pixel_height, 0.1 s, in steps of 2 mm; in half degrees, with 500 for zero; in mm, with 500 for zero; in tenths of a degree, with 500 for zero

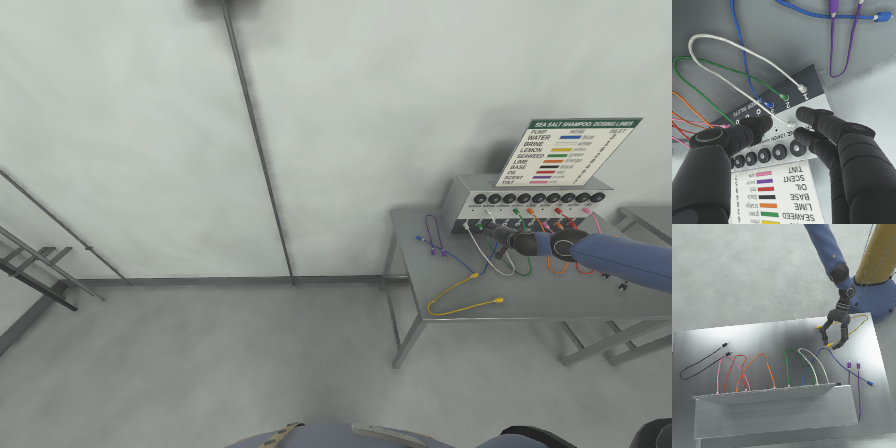R 664 675 651, 30 61 74, -80 -27 54, 28, tips 0 -26 176, 15 25 178, -15 25 178. Base. Camera 1746, 0 68 73, 100 1 0

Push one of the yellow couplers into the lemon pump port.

R493237529501513500499t500500500i500500500m500500500 B500500500
